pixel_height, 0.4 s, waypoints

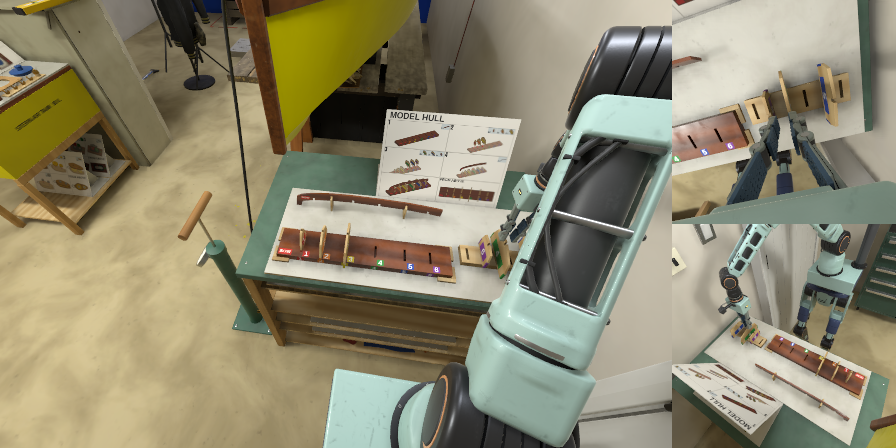R 468 625 462, -1 100 -1, 99 1 -15, 18. Base. Head 9 52. Camera 772, 0 78 62, 100 0 0

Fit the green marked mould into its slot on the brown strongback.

R512234141500500499500 E500500
